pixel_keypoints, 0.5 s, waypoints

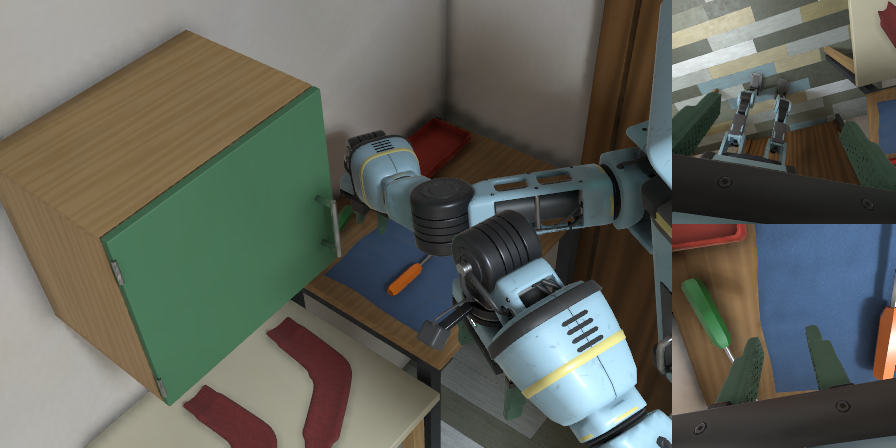R 71 -4 1713, 6 61 79, 83 42 -38, 40. L 185 178 1029, 9 72 69, -34 -63 70, 110. Base. Camera 1266, -8 -72 -69

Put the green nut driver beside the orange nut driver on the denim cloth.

R511403536491455530519473534 L655621500 B500500500
